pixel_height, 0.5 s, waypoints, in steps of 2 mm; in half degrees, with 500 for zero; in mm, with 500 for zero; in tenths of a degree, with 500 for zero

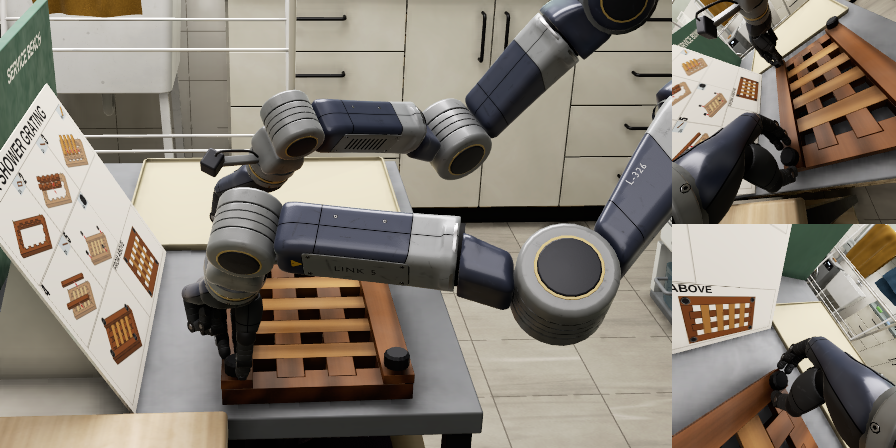R -127 613 1303, 0 100 0, -59 0 81, 34, tips 14 23 124, 24 71 125, 7 71 125, -10 41 57, -22 40 53. L -102 612 1000, 0 100 0, 33 0 -95, 33, tips 15 -23 124, 24 -71 126, 6 -71 125, -10 -42 57, -22 -42 51. Base. Camera 1545, 1 41 91, 100 -2 0

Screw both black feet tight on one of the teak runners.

R238244466500395499502t501499500i500501500m500501500r500499507l501499506 L237356466500394500503t500501500i500499500m500498501r500501506l501504506 B500500500
